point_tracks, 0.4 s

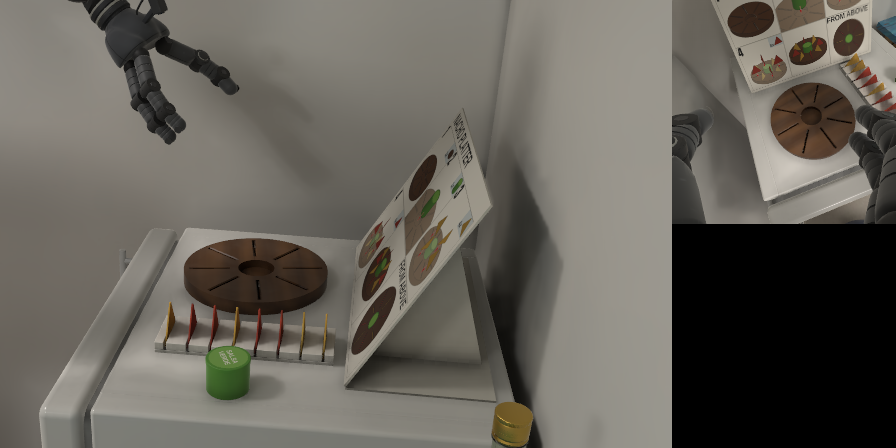R -212 -186 1293, 69 72 10, -41 50 -76, 142, tips 0 -83 177, 15 81 179, -15 81 179. Camera 607, 6 -92 -39
0: (142.7, 45.3, 1.281)
1: (224.7, 83.4, 1.355)
2: (168.2, 124.3, 1.231)
3: (0.000, -0.083, 0.177)
4: (0.015, 0.081, 0.179)
5: (-0.015, 0.081, 0.179)

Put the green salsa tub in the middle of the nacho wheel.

0: (145.9, 64.8, 1.236)
1: (230.8, 104.6, 1.275)
2: (163.5, 153.2, 1.215)
3: (0.000, -0.072, 0.176)
4: (0.015, 0.063, 0.178)
5: (-0.015, 0.063, 0.178)
